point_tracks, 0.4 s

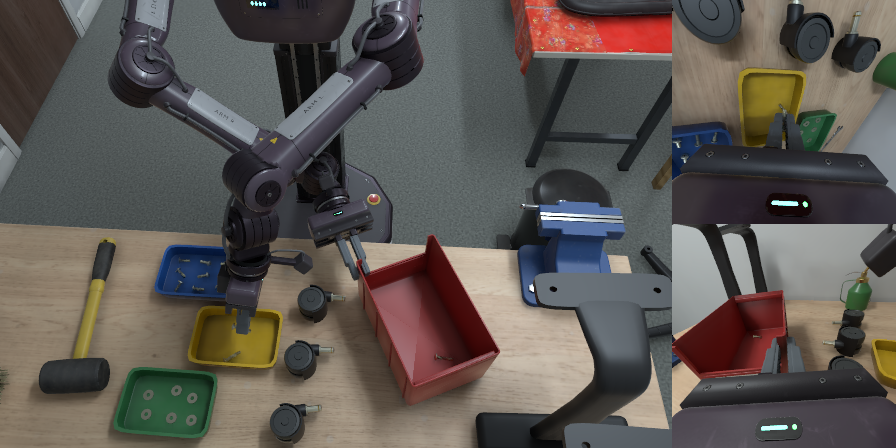R 42 82 946, 35 86 -37, -94 32 -14, 9. L -158 172 921, -15 82 55, -3 55 -83, 5. Camera 936, -4 -55 -83
0: (334.8, 211.6, 0.990)
1: (366.4, 266.9, 0.948)
2: (351.1, 272.5, 0.944)
10: (246.8, 269.0, 0.854)
11: (241.1, 328.4, 0.910)
12: (243.6, 318.2, 0.931)

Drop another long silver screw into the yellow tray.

0: (334.7, 211.5, 0.990)
1: (366.2, 266.9, 0.948)
2: (351.4, 272.3, 0.944)
10: (237.6, 282.1, 0.896)
11: (232.1, 338.7, 0.950)
12: (234.8, 328.3, 0.972)
